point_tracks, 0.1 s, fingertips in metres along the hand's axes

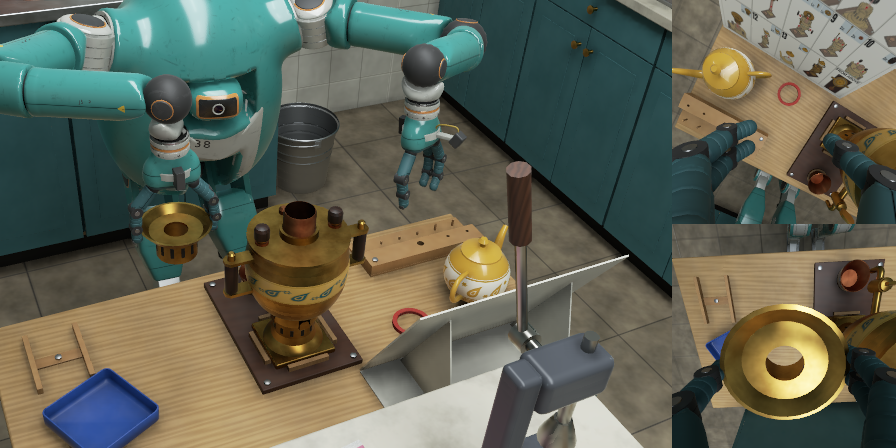R -262 4 1404, -6 80 60, 89 -22 39, 106, tips 0 -63 145, 12 59 147, -12 59 147. L 148 -63 1551, 1 85 52, -59 43 -69, 69, tips 0 49 146, 12 -35 147, -12 -38 147. Base. Camera 1163, 7 -80 -60
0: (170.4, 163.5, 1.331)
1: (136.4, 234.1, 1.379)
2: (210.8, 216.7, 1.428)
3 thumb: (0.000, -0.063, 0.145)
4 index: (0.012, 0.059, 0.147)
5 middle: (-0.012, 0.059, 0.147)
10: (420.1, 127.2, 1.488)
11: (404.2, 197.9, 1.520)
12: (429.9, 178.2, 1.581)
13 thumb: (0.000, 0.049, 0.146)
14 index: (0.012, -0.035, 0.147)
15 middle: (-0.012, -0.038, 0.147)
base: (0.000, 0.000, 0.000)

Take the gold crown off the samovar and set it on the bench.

0: (163.4, 192.3, 1.361)
1: (134.7, 259.2, 1.411)
2: (199.0, 243.6, 1.454)
3 thumb: (0.000, -0.033, 0.146)
4 index: (0.012, 0.035, 0.149)
5 middle: (-0.012, 0.036, 0.149)
10: (412.7, 128.4, 1.472)
11: (401.0, 198.3, 1.511)
12: (417.5, 178.3, 1.567)
13 thumb: (0.000, 0.039, 0.146)
14 index: (0.012, -0.031, 0.147)
15 middle: (-0.012, -0.032, 0.147)
